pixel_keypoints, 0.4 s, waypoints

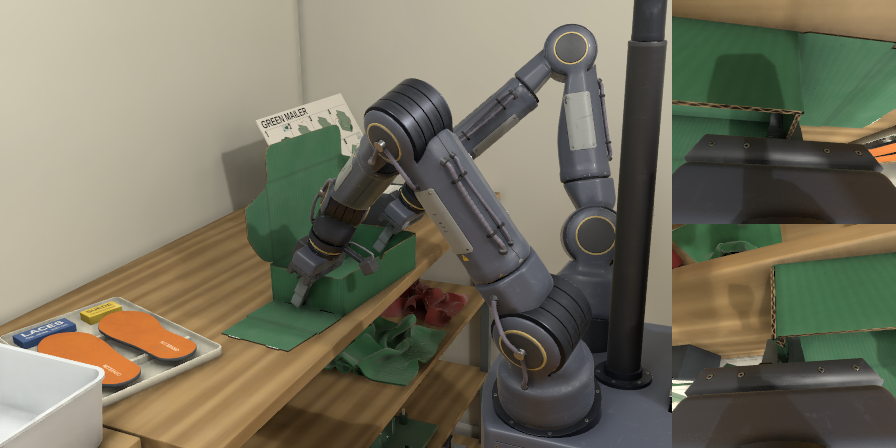R 95 42 1631, -46 70 55, -54 28 -79, 9. L -65 135 1434, -37 77 52, -54 28 -80, 2. Base. Camera 578, -4 -95 -30

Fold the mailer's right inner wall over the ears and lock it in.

R573476504547536503541540506 L488542502461619503467614500 B500500500
